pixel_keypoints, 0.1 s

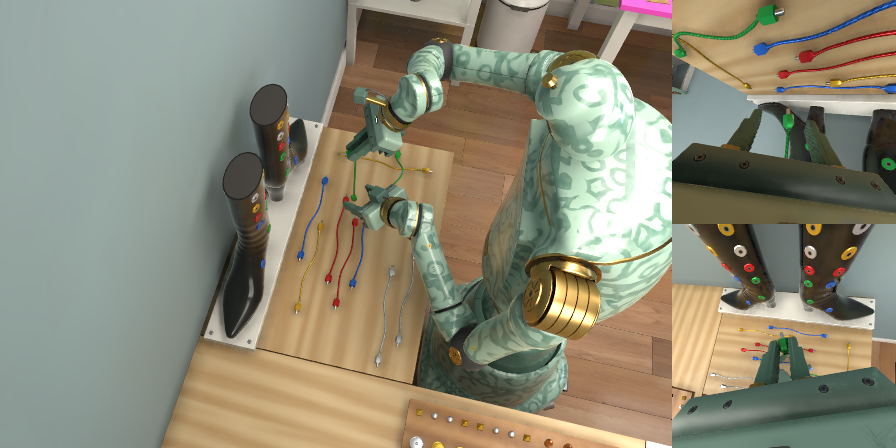R 37 -152 1384, -58 45 68, -12 -87 48, 14. L 55 -63 1577, -55 -26 79, -75 58 -33, 60. Base. Camera 1459, 2 -48 -88

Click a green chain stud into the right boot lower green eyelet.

R553343500517395503515384498 L556474502513469502537441502 B500500500
